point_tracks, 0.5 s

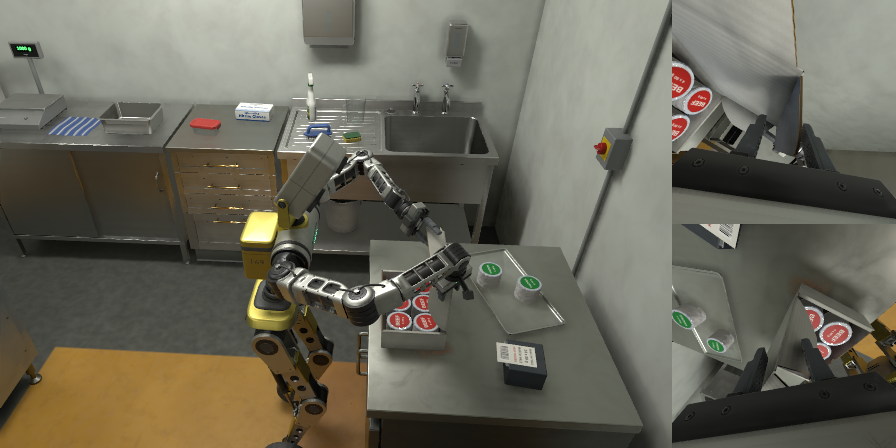R 341 205 1528, 9 56 82, -82 51 -26, 48. L 321 47 1665, 56 64 -53, 32 -75 -58, 48. Base. Camera 1308, 0 -81 -59
0: (451.8, 271.5, 1.429)
1: (456.5, 284.7, 1.537)
2: (439.3, 296.9, 1.519)
10: (409.5, 214.2, 1.728)
11: (437.1, 229.5, 1.645)
12: (428.3, 244.7, 1.684)
base: (0.000, 0.000, 0.000)

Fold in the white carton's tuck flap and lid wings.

0: (450.5, 270.3, 1.433)
1: (455.3, 283.2, 1.540)
2: (438.2, 295.4, 1.523)
10: (403.0, 191.8, 1.753)
11: (430.5, 210.6, 1.688)
12: (419.6, 223.6, 1.732)
